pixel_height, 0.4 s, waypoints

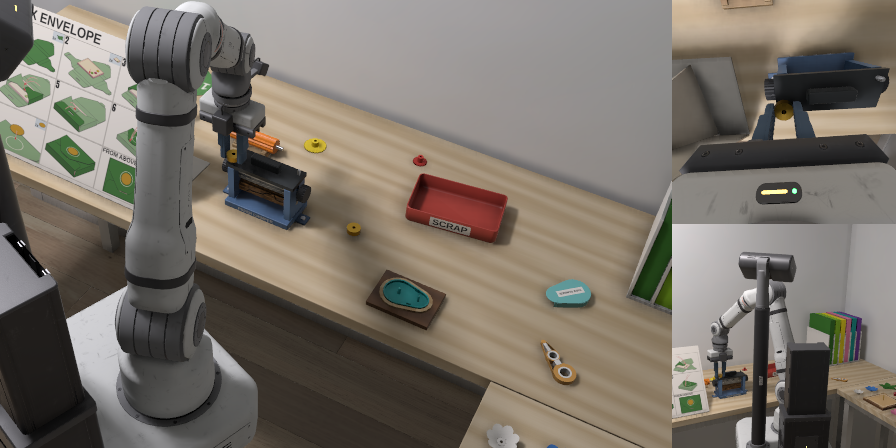R -127 1087 1269, 0 100 0, 90 0 -44, 24. Base. Camera 1205, 4 70 71, 100 -6 0

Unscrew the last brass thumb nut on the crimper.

R233152118500501500512 B500500500
